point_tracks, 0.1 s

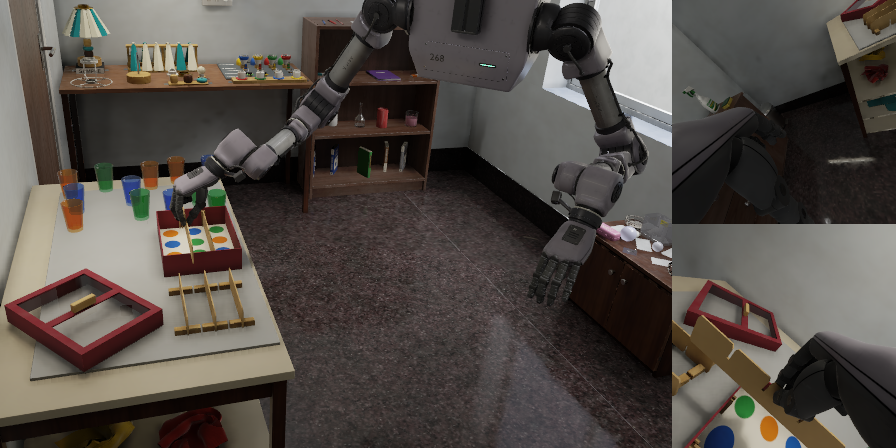R -374 -10 1575, -22 90 37, -87 -1 -49, 0, tips 15 42 123, 21 54 125, 5 52 125, -12 43 55, -28 41 51. L 441 124 1298, -6 89 45, 68 -29 67, 96, tips 15 12 123, 26 -105 124, 5 -106 125, -16 -106 122, -40 -102 103. Base. Camera 862, 6 -89 -45
0: (192.1, 174.3, 1.531)
1: (189.6, 219.1, 1.580)
2: (181.7, 219.0, 1.570)
3: (0.015, 0.042, 0.123)
4: (0.021, 0.054, 0.125)
5: (0.005, 0.052, 0.125)
6: (-0.012, 0.043, 0.055)
7: (-0.028, 0.041, 0.051)
10: (561.7, 231.9, 1.244)
11: (561.0, 273.7, 1.337)
12: (535.4, 293.6, 1.259)
13: (0.015, 0.012, 0.123)
14: (0.026, -0.105, 0.124)
15: (0.005, -0.106, 0.125)
16: (-0.016, -0.106, 0.122)
17: (-0.040, -0.102, 0.103)
base: (0.000, 0.000, 0.000)

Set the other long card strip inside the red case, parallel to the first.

0: (189.2, 166.0, 1.576)
1: (187.1, 209.9, 1.625)
2: (179.4, 209.8, 1.615)
3: (0.021, 0.075, 0.105)
4: (0.019, 0.035, 0.116)
5: (0.005, 0.035, 0.115)
7: (-0.027, 0.040, 0.051)
10: (561.4, 232.0, 1.244)
11: (560.9, 273.8, 1.337)
12: (535.3, 293.7, 1.259)
